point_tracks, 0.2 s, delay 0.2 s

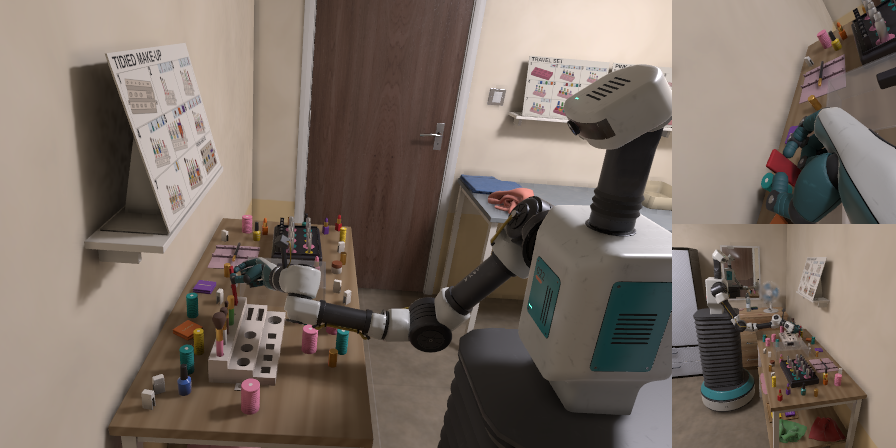R -271 131 1209, -97 22 5, -2 -30 95, 9, tips 18 29 107, 18 62 108, 7 44 66, -10 41 59, -22 41 54. Base. Camera 751, 8 -92 -39
0: (274.6, 264.0, 1.203)
1: (228.2, 276.3, 1.195)
2: (230.4, 271.8, 1.223)
3: (0.018, 0.029, 0.107)
4: (0.018, 0.062, 0.108)
5: (0.007, 0.044, 0.066)
6: (-0.010, 0.041, 0.059)
7: (-0.022, 0.041, 0.054)
base: (0.000, 0.000, 0.000)

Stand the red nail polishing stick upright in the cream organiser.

0: (276.3, 265.9, 1.201)
1: (230.5, 279.6, 1.197)
2: (232.3, 275.1, 1.221)
3: (0.017, 0.030, 0.106)
4: (0.019, 0.058, 0.106)
6: (-0.011, 0.042, 0.059)
7: (-0.021, 0.040, 0.054)
